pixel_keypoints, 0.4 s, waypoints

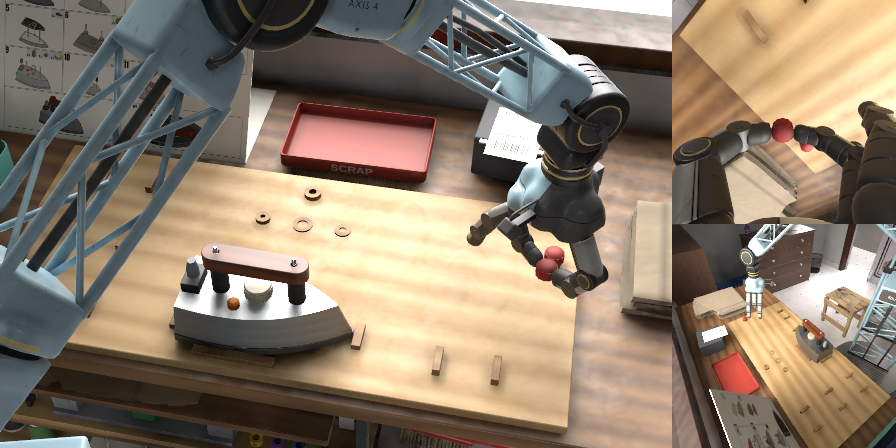R 272 60 1343, 1 70 72, -60 -57 56, 24, tips 0 -26 158, 30 101 173, 0 21 160, -30 102 173. Base. Camera 1088, -2 -71 -71

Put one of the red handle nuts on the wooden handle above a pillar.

R636432468634547472620525467t500502499i500502499m500495498r500501499 B500500500
